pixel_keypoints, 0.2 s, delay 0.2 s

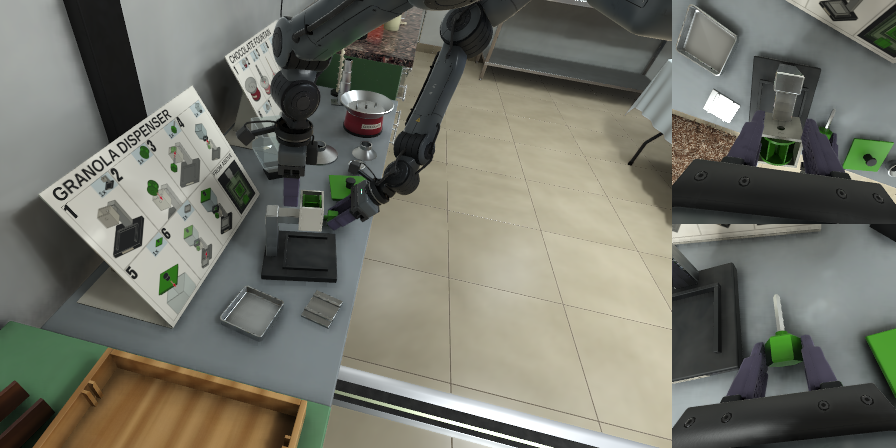R -5 -16 995, -78 46 43, 2 -66 75, 41. L -91 -66 776, -10 74 66, -2 -67 74, 46. Base. Camera 667, 11 -74 -66

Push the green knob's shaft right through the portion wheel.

R535449489498493493498473486 L457381509456443508454472508 B500500500
